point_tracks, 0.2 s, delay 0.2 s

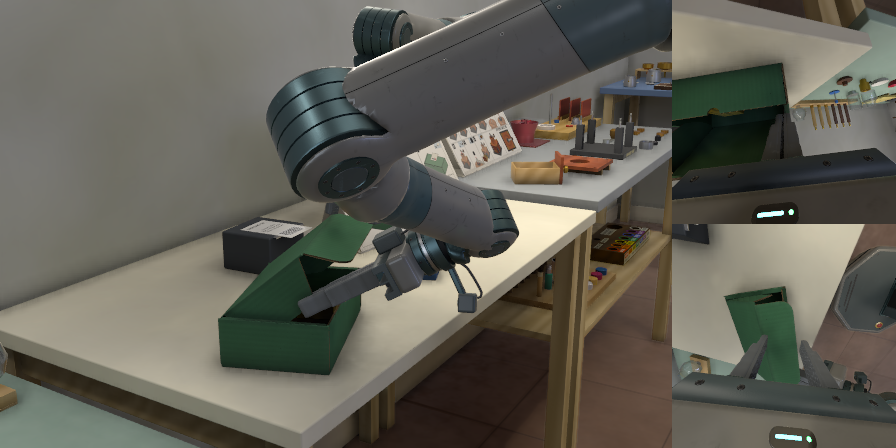R 27 -19 1192, -15 97 16, 88 21 -43, 60. L -34 109 1090, -85 42 31, -21 27 -94, 2. Base. Camera 1278, -2 -96 -27
0: (366.1, 129.1, 1.173)
1: (329.4, 204.4, 1.209)
2: (377.4, 215.4, 1.175)
10: (387.0, 267.3, 1.053)
11: (307.7, 306.5, 1.080)
12: (311.4, 300.7, 1.100)
base: (0.000, 0.000, 0.000)

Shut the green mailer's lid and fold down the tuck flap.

0: (324.9, 149.3, 1.160)
1: (301.8, 228.9, 1.200)
2: (354.7, 230.2, 1.184)
10: (386.9, 268.1, 1.052)
11: (307.4, 306.6, 1.079)
12: (310.9, 301.2, 1.098)
